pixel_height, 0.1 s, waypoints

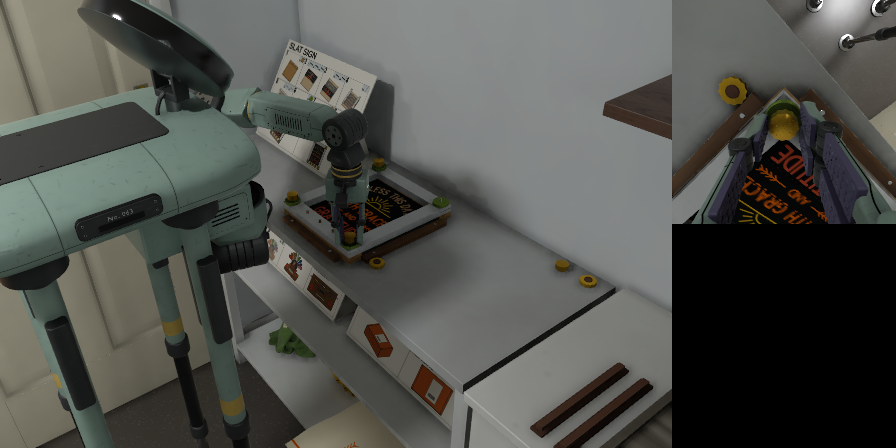R -7 782 1152, 0 100 0, -99 0 17, 31. Base. Camera 848, -3 55 84, 100 5 0

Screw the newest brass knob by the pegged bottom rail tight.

R349232067500418500500 B500500500
